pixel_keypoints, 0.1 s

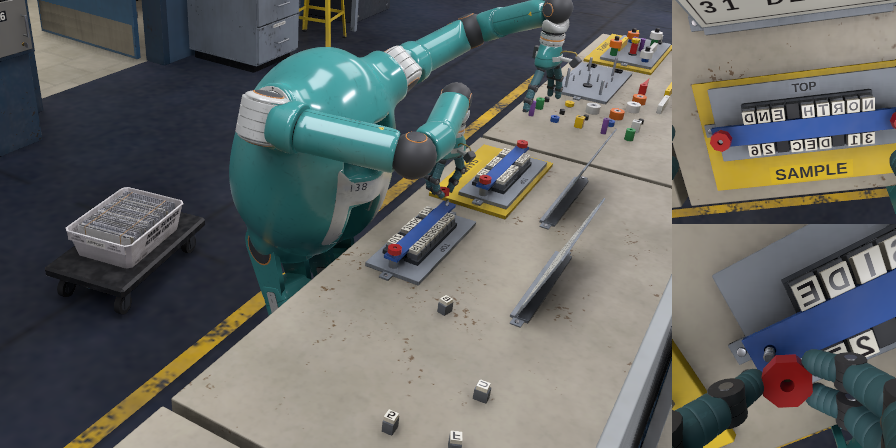R 265 -86 1875, -4 86 50, -81 26 -52, 22, tips 0 -19 145, 12 19 146, -12 20 146. L 532 -324 1990, -4 86 50, -66 35 -66, 126, tips 0 75 145, 12 -74 147, -12 -74 147. Base. Camera 954, 4 -86 -51

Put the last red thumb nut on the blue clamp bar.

R613377509611441507603445511t500511496i500491497m500491497 L711246500 B500500500
